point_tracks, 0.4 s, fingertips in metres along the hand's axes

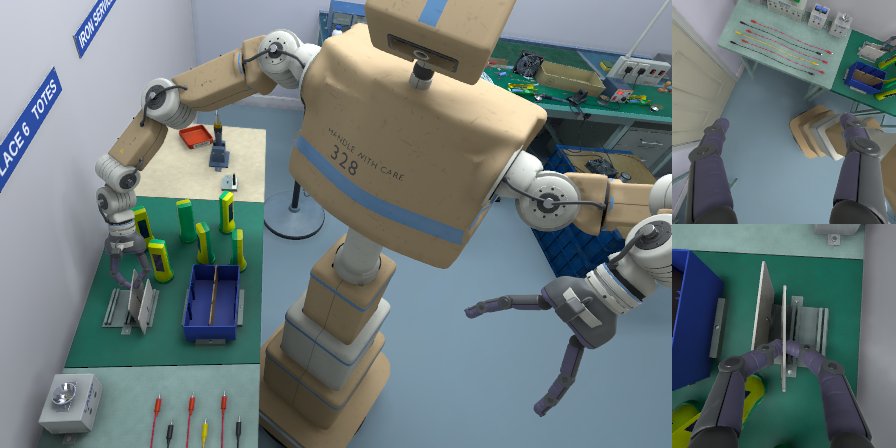R -529 157 1079, -1 93 36, -98 6 -18, 0, tips 0 -7 145, 0 6 145. L 240 185 581, -60 65 46, -46 -75 46, 126, tips 0 75 146, 0 -74 147. Base. Camera 1076, 17 -65 -74
0: (123.8, 241.1, 1.036)
1: (136.0, 283.1, 1.081)
2: (127.7, 283.7, 1.077)
3 thumb: (0.000, -0.007, 0.145)
4 index: (0.000, 0.006, 0.145)
10: (581.3, 307.1, 0.526)
11: (474.0, 310.6, 0.615)
12: (542.6, 405.0, 0.547)
13 thumb: (0.000, 0.075, 0.146)
14 index: (0.000, -0.074, 0.147)
base: (0.000, 0.000, 0.000)

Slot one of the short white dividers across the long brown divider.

0: (123.0, 239.0, 1.029)
1: (135.3, 281.3, 1.074)
2: (127.0, 282.0, 1.071)
3 thumb: (0.000, 0.016, 0.131)
4 index: (0.000, -0.028, 0.122)
10: (581.5, 307.0, 0.526)
11: (474.1, 310.6, 0.615)
12: (542.8, 404.9, 0.547)
